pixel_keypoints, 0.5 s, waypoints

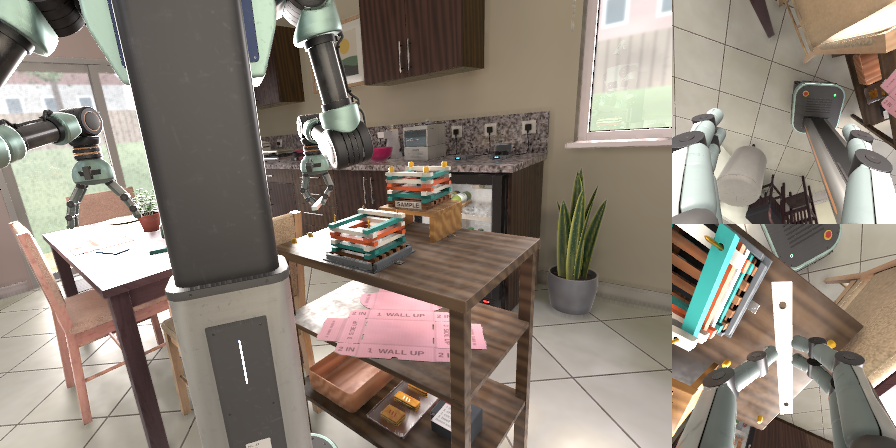R -57 -77 1181, 10 96 26, -99 6 15, 13, tips 0 -15 145, 12 15 147, -12 15 147. L -589 -17 926, 10 96 25, 96 -16 24, 126, tips 0 75 145, 12 -74 147, -12 -74 147. Base. Camera 385, -9 -96 -26

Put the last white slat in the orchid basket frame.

R501404389508465398502467385t500512495i500491497m500489496 L257419499301482499238495499 B500500500
